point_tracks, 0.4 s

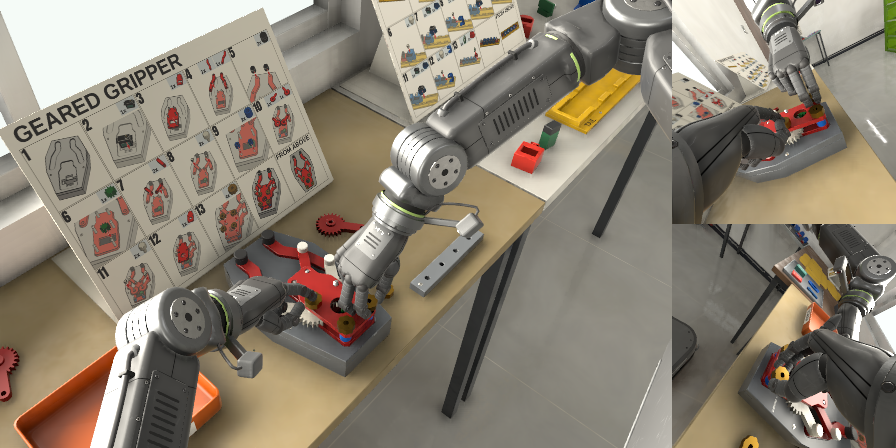R 43 100 772, 0 68 74, -74 50 -46, 15, tips 15 26 104, 20 53 105, 6 54 105, -8 34 48, -18 34 43. L -61 132 753, 31 59 75, -40 79 -46, 0, tips 27 -65 79, 24 -92 102, 4 -33 53, -8 -32 49, -19 -32 46. Base. Camera 701, 1 -69 -72
0: (373.2, 239.3, 0.684)
1: (378.5, 293.5, 0.780)
2: (359.2, 308.6, 0.764)
3: (0.015, 0.026, 0.104)
4: (0.020, 0.053, 0.105)
5: (0.006, 0.054, 0.105)
6: (-0.008, 0.034, 0.048)
7: (-0.018, 0.034, 0.043)
10: (245.2, 278.7, 0.663)
11: (282.1, 335.9, 0.748)
12: (289.2, 321.9, 0.757)
13: (0.027, -0.065, 0.079)
14: (0.024, -0.092, 0.102)
15: (0.004, -0.033, 0.053)
16: (-0.008, -0.032, 0.049)
17: (-0.019, -0.032, 0.046)
base: (0.000, 0.000, 0.000)

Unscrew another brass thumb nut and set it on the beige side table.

0: (372.3, 237.2, 0.686)
1: (365.1, 294.0, 0.779)
2: (368.8, 306.6, 0.766)
3: (0.011, 0.035, 0.101)
4: (0.019, 0.049, 0.104)
5: (0.005, 0.050, 0.104)
6: (-0.009, 0.035, 0.047)
10: (245.7, 279.7, 0.667)
11: (281.9, 337.7, 0.751)
12: (289.0, 323.8, 0.760)
14: (0.022, -0.085, 0.104)
16: (-0.008, -0.032, 0.050)
17: (-0.018, -0.032, 0.046)
